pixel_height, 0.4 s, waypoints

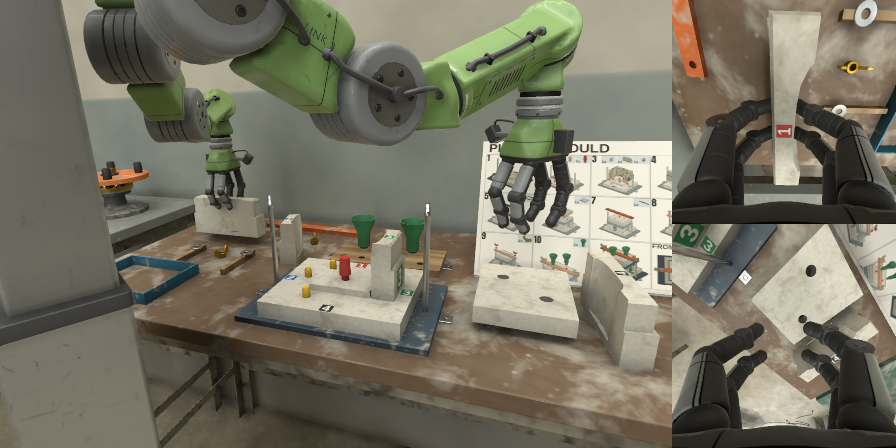R 285 187 606, 0 100 0, 89 0 46, 43, tips 18 -30 147, 18 30 146, -18 29 147, -18 -29 147. L -306 264 1097, 0 100 0, -37 0 -93, 17, tips 18 16 145, 18 -17 145, -18 -17 145, -18 16 145. Base. Camera 371, -1 29 96, 100 4 0

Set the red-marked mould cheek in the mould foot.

R527218184500500500499t500500500i500500500m500500500r500500500 L274180170500500500485t500468480i500544470m500544469r500456469 B500500500
